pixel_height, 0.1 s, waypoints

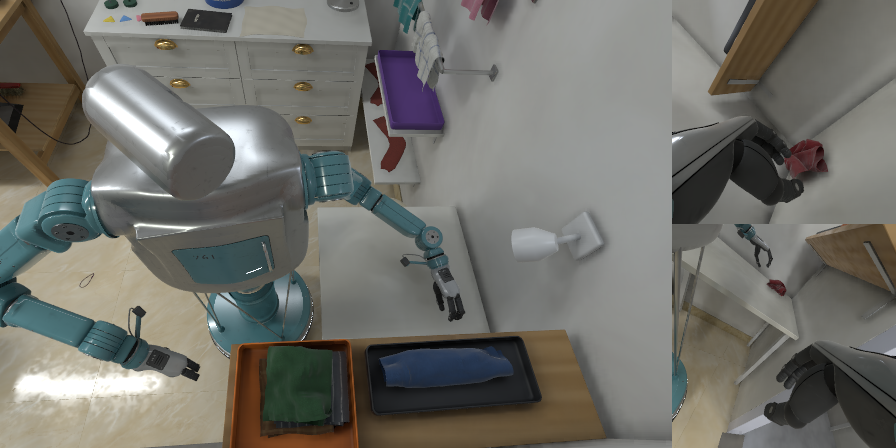R -312 979 136, 8 100 -3, 94 -8 -33, 33, tips 15 23 125, 21 71 126, 4 71 125. L 404 992 299, 22 81 -55, -30 59 75, 34, tips 15 -22 124, 21 -71 125, 4 -71 125. Base. Camera 1079, 7 86 51, 100 -8 0

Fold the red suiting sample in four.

R184367099500500500499t500500500i500501500m500500500 L450317075500500500515t500508500i500492500m500492500 B500500500
